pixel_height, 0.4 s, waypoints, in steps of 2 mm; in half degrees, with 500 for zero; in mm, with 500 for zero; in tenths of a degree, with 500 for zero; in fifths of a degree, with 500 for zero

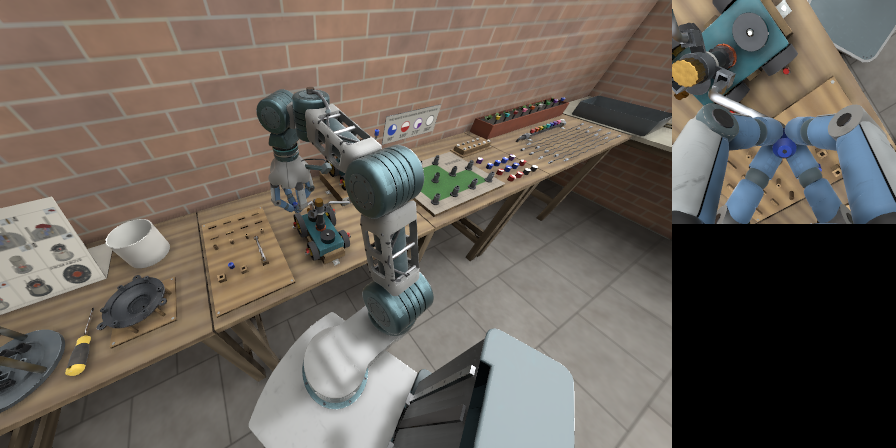R -119 439 495, 0 100 0, -81 0 -58, 11, tips 0 -15 155, 15 0 156, 0 15 156, -15 0 155. Base. Head -54 46. Camera 1559, 0 72 69, 100 0 0

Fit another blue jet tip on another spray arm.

R296205558500500500489t500530478i456500460m501455459r543500461 B500500500
